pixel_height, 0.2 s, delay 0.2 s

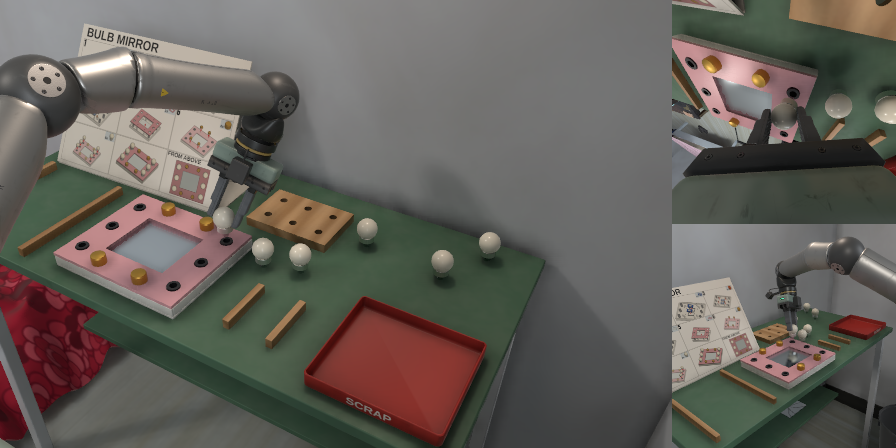R -170 613 878, -39 90 -21, 90 33 -28, 36. Base. Camera 702, 2 58 81, 100 -3 0

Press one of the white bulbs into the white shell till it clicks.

R224215085500500500489
